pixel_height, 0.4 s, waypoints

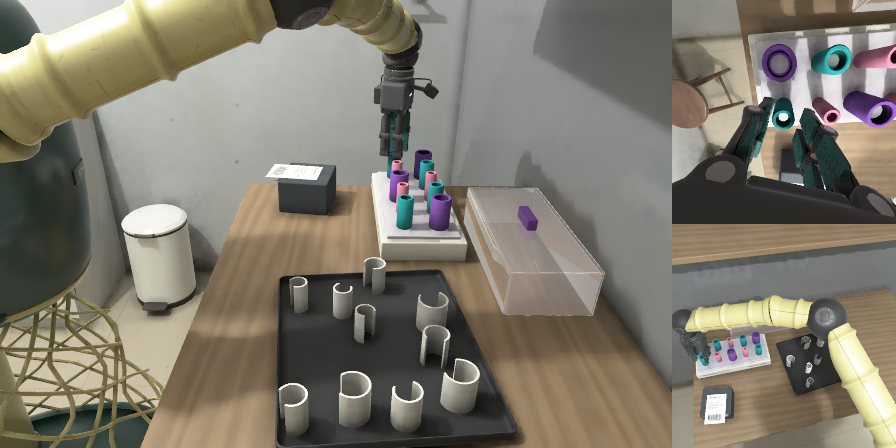R 133 398 1135, -1 100 0, -36 0 -93, 37. Base. Camera 526, 0 47 88, 100 0 0

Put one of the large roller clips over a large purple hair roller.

R392141151500499500521 B500500500
